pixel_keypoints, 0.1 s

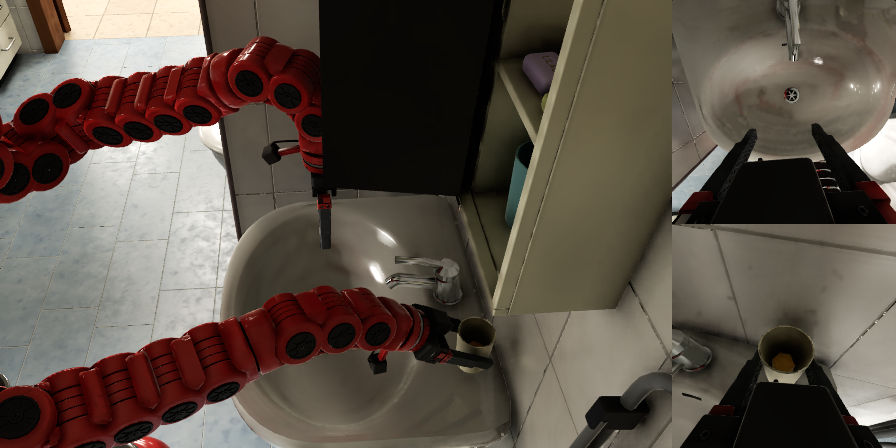R 228 199 1018, 80 27 54, 23 68 -69, 55. L -21 -1 1090, 0 71 70, 7 70 -71, 80. Camera 1760, 0 -71 -70

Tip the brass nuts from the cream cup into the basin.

R585660500631656497646705504 L486418500
